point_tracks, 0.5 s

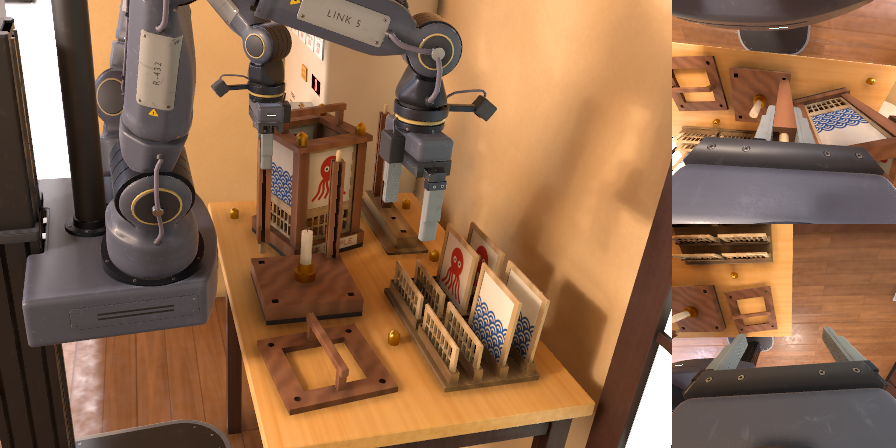R 98 -17 933, -7 89 44, 32 44 -84, 110. L -138 -125 1332, -7 89 44, -26 -44 86, 24. Base. Camera 756, 6 -89 -44
0: (417.9, 125.5, 0.880)
1: (388.5, 191.0, 0.988)
2: (428.2, 231.9, 0.879)
10: (265.1, 98.1, 1.279)
11: (261.7, 154.5, 1.351)
12: (265.7, 162.7, 1.314)
base: (0.000, 0.000, 0.000)

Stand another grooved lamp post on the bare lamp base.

0: (417.4, 125.4, 0.880)
1: (388.2, 191.0, 0.988)
2: (427.8, 231.8, 0.879)
10: (264.5, 104.9, 1.285)
11: (262.1, 163.0, 1.347)
12: (263.9, 166.8, 1.330)
